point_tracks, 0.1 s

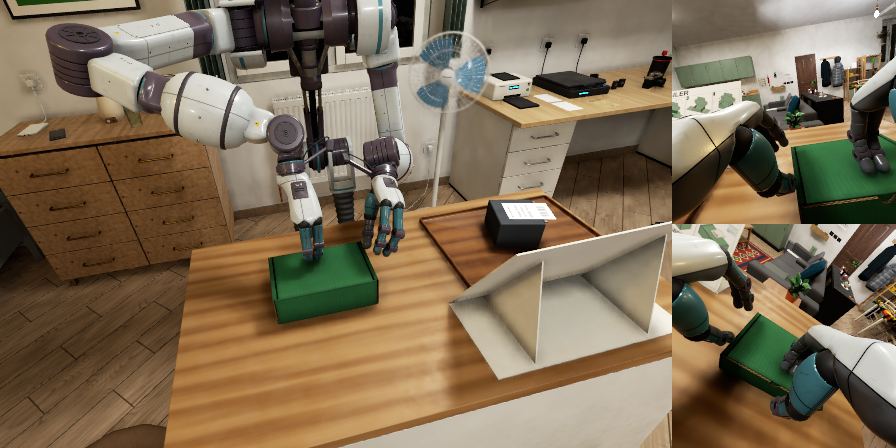R -59 43 886, 4 75 66, 20 64 -74, 50, tips 21 23 153, 30 93 155, 6 93 155. L 89 46 855, -23 97 4, -35 -13 93, 51, tips 20 -22 153, 30 -93 155, 6 -93 155. Base. Camera 640, -5 -82 -57
0: (305.8, 201.1, 0.807)
1: (308.1, 231.3, 0.912)
2: (312.6, 251.1, 0.860)
3: (0.021, 0.023, 0.153)
4: (0.030, 0.093, 0.155)
5: (0.006, 0.093, 0.155)
10: (385.8, 192.0, 0.850)
11: (366.8, 240.3, 0.888)
12: (380.7, 245.7, 0.822)
13: (0.020, -0.022, 0.153)
14: (0.030, -0.093, 0.155)
15: (0.006, -0.093, 0.155)
base: (0.000, 0.000, 0.000)

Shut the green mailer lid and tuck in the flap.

0: (306.1, 202.8, 0.809)
1: (308.2, 232.7, 0.914)
2: (312.7, 252.4, 0.863)
3: (0.022, 0.023, 0.153)
4: (0.030, 0.092, 0.155)
10: (385.1, 194.6, 0.853)
11: (365.5, 242.3, 0.897)
12: (381.5, 248.7, 0.820)
13: (0.015, -0.010, 0.153)
14: (0.030, -0.092, 0.155)
